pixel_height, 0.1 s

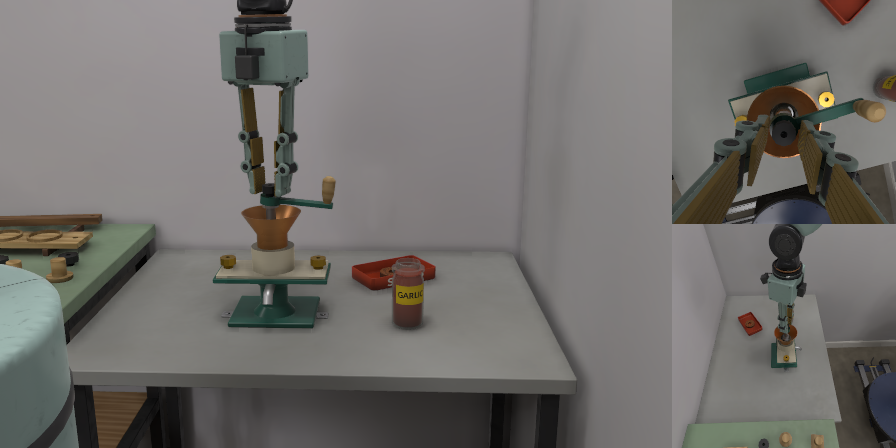R -114 267 1226, 0 100 0, 89 0 -46, 36. Base. Camera 512, 0 27 96, 100 1 0

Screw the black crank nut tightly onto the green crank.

R269178245500500500500 B500500500
